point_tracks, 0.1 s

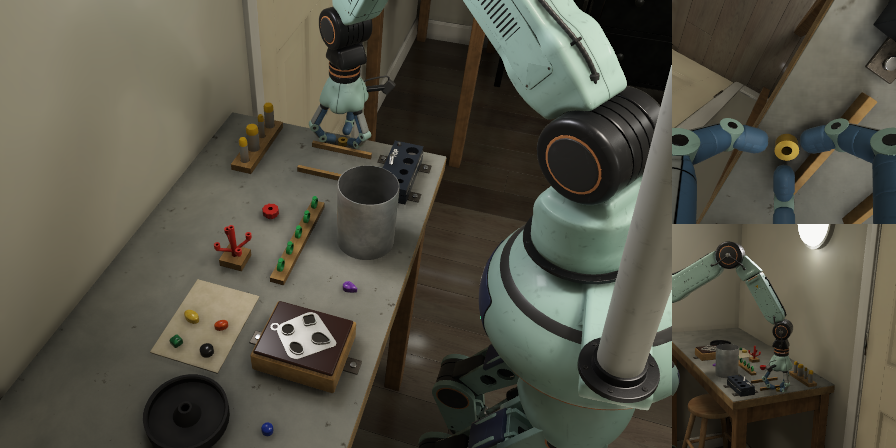R 15 -172 1299, -1 72 69, -30 66 -69, 30, tips 0 -23 133, 20 11 133, -20 11 133. Base. Camera 783, 1 -72 -69
0: (343.2, 88.3, 1.216)
1: (345.9, 132.4, 1.316)
2: (338.7, 146.1, 1.281)
3: (0.000, -0.023, 0.133)
4: (0.020, 0.011, 0.133)
5: (-0.020, 0.011, 0.133)
base: (0.000, 0.000, 0.000)

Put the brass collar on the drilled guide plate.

0: (343.5, 89.6, 1.216)
1: (345.7, 134.2, 1.314)
2: (339.3, 146.5, 1.284)
3: (0.000, -0.017, 0.133)
4: (0.016, 0.009, 0.133)
5: (-0.016, 0.009, 0.133)
